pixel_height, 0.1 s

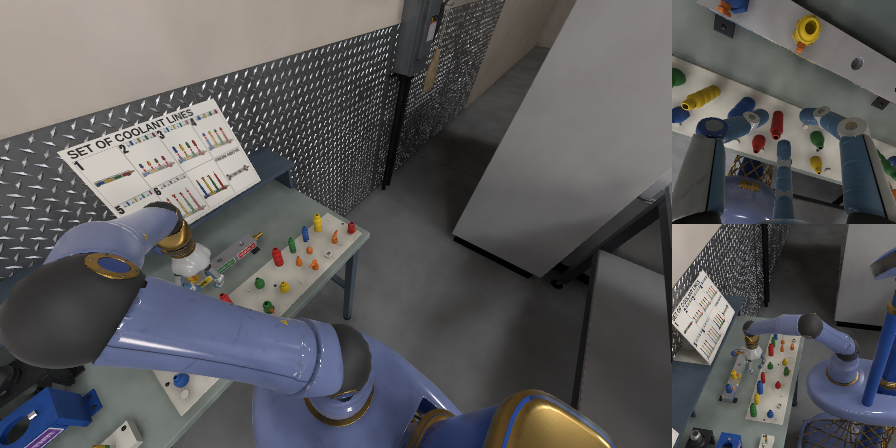R -362 620 350, -1 100 0, 72 1 70, 42, tips 0 -28 146, 25 14 146, -25 14 147. Base. Camera 729, 0 74 67, 100 0 0

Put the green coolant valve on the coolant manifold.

R214283108500450499499t500501500i500500500m500500500 B500500500
